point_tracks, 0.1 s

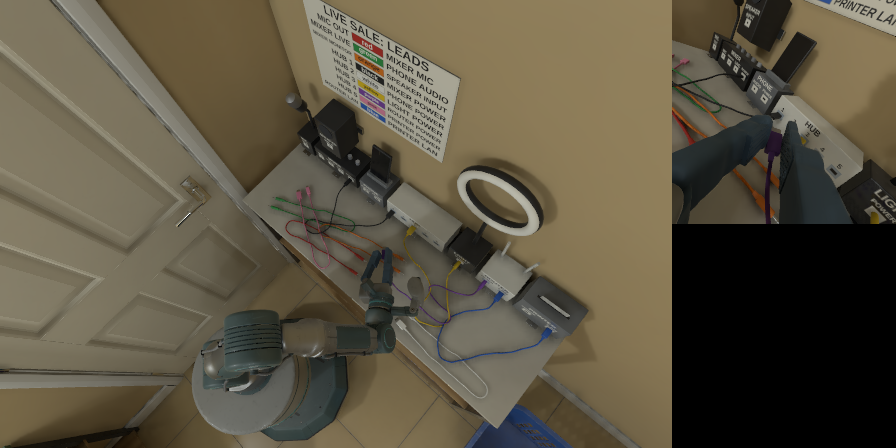R 145 85 1134, 16 -84 52, 92 -5 -38, 15. Base. Camera 2046, -14 -37 -92
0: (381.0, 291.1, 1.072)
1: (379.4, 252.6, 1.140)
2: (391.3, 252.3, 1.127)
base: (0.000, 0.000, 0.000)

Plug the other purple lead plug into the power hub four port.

0: (381.6, 286.6, 1.082)
1: (390.1, 249.9, 1.146)
2: (396.7, 251.0, 1.137)
